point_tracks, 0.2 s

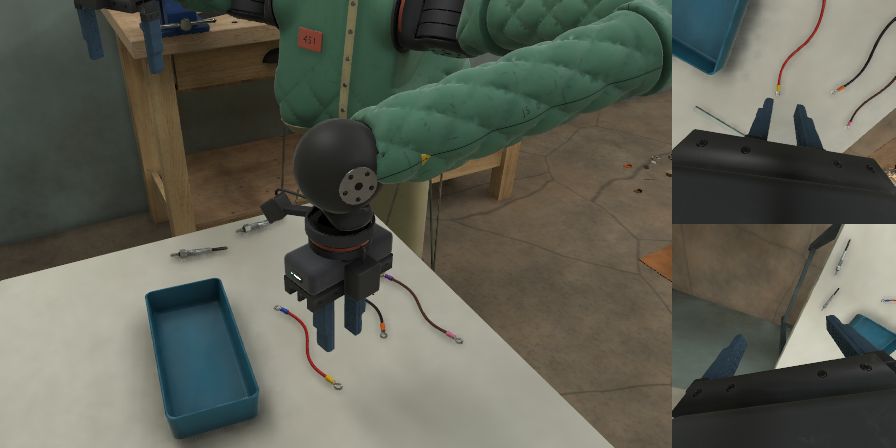R -307 -243 888, 0 83 55, 87 28 -41, 110. L 4 119 685, 0 83 55, 76 -36 54, 30. Camera 553, 0 -84 -55
0: (107.4, -32.1, 0.822)
1: (92.5, 48.7, 0.915)
2: (157.5, 63.4, 0.862)
10: (338.9, 242.0, 0.619)
11: (354.9, 319.4, 0.699)
12: (321.4, 339.7, 0.672)

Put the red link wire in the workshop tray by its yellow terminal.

0: (107.4, -32.2, 0.822)
1: (92.5, 48.7, 0.915)
2: (157.5, 63.2, 0.861)
10: (327.4, 257.6, 0.629)
11: (342.6, 331.3, 0.710)
12: (312.8, 354.5, 0.679)
